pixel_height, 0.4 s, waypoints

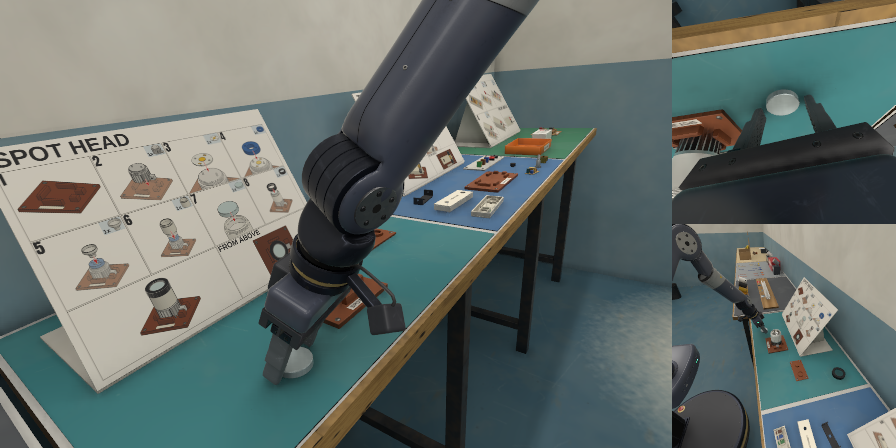R -75 289 371, -37 91 19, -47 0 -88, 58. Base. Camera 308, -3 35 94, 100 8 0

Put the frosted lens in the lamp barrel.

R291350018500500500461 B500500500
